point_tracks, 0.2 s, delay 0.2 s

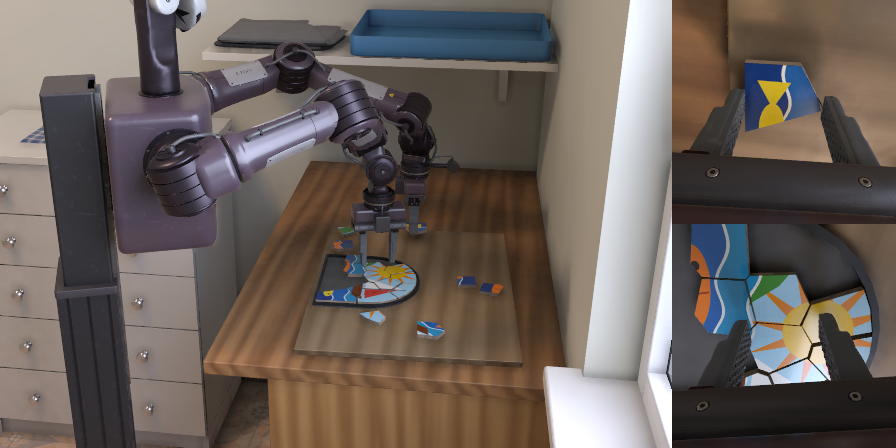R 90 72 1936, 0 92 39, 99 -6 15, 51. L 183 -2 2117, 0 92 39, -9 39 -91, 58. Base. Camera 883, 0 -92 -39
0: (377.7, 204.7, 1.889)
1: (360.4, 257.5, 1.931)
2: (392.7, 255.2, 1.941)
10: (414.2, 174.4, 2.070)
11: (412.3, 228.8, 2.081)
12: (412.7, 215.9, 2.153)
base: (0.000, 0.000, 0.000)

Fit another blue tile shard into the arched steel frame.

0: (395.3, 216.5, 1.807)
1: (375.8, 265.8, 1.873)
2: (411.8, 274.4, 1.836)
10: (403.2, 176.7, 2.025)
11: (404.9, 231.3, 2.041)
12: (398.4, 219.9, 2.103)
